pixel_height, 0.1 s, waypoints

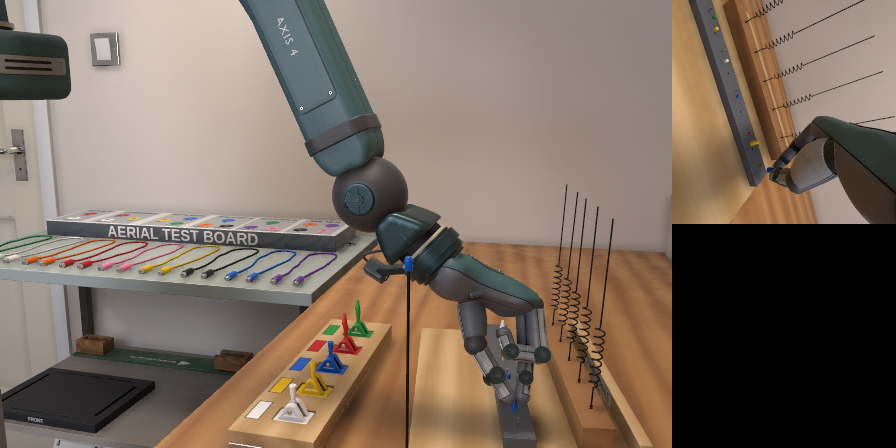R 171 279 592, 13 90 -43, 99 -8 13, 0, tips 15 38 124, 17 52 125, 7 44 66. Base. Camera 342, 0 19 98, 100 1 0

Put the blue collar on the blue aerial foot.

R444355076500500500500t501505499i501495498m500500500 B501500500
